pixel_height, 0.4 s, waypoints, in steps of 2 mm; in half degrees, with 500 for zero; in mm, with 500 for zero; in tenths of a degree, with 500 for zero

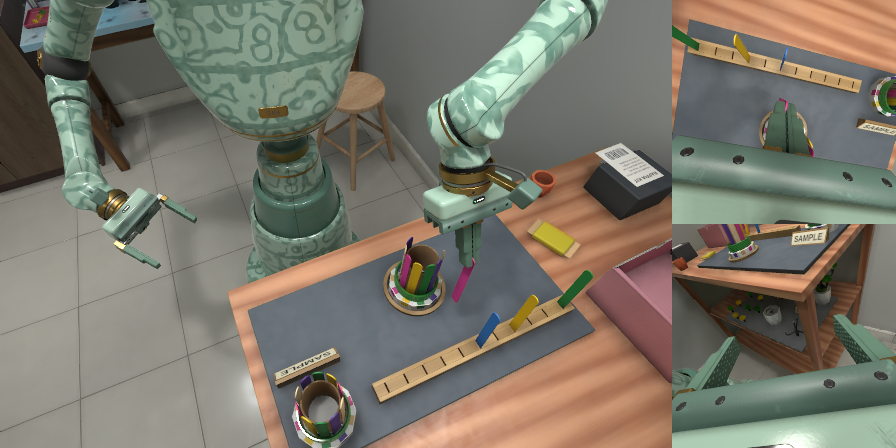R -365 648 439, 85 33 -41, -45 6 -89, 110. L 181 493 294, 16 91 -39, -92 0 -39, 0. Base. Camera 1495, -3 81 59, 100 4 0

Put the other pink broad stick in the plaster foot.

R172239424 L452218500502500501499 B500500500
